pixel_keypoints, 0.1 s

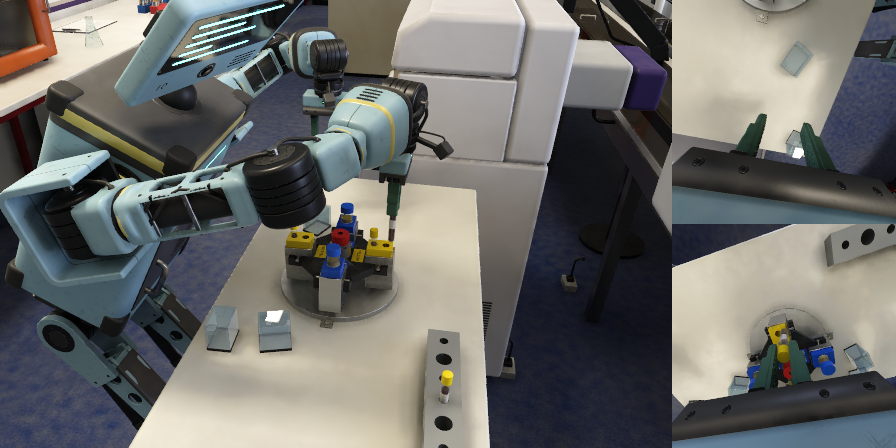R 109 -34 1062, -2 86 51, -23 49 -84, 15. L -20 -199 1354, -2 86 51, -98 -11 15, 48. Base. Camera 727, 1 -86 -52

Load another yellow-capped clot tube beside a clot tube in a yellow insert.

R557389514553470511552480516 L491305500 B500500500
